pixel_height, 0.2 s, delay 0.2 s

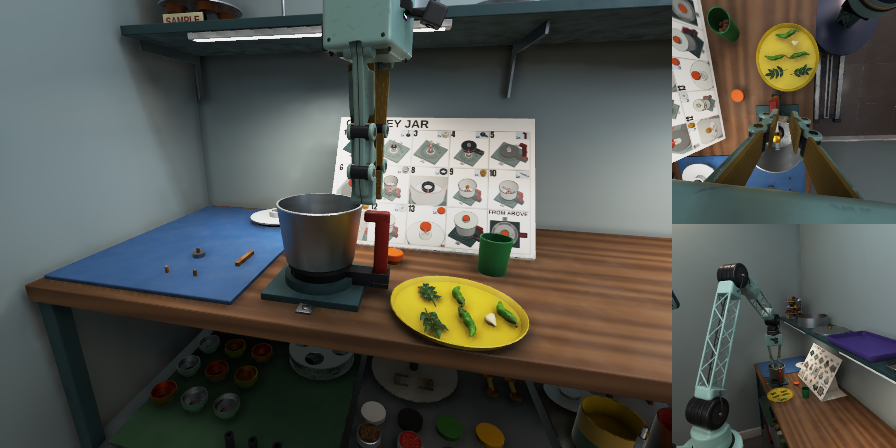R 45 90 461, 1 100 0, -39 1 -92, 23. Camera 266, 0 30 95, 100 -1 0

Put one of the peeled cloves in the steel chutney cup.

R327190157500500501498
